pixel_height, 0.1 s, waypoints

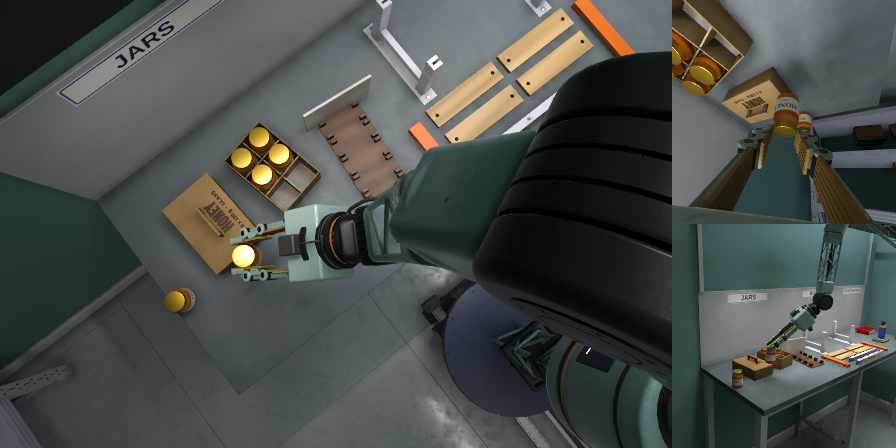R -172 917 34, -73 68 -7, 9 -1 -100, 44. Camera 1104, 0 99 10, 100 0 0

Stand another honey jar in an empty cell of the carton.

R249239193501501499490
